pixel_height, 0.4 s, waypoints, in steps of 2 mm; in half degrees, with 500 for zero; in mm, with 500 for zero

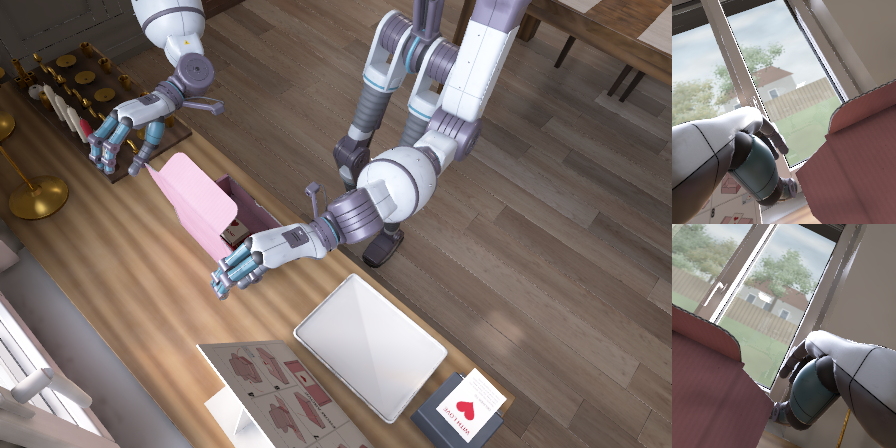R -395 758 624, -38 66 -65, -46 -75 -48, 44, tips 21 26 153, 30 90 154, 6 90 155. L -137 763 369, -66 66 -35, 49 74 46, 44, tips 22 -26 153, 30 -90 155, 6 -90 154. Camera 1720, 5 83 55, 100 -6 0

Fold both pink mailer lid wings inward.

R130168479501501499501t500500500i500499500m500501500 L232273477501500498501t500500500i500500500m500500500
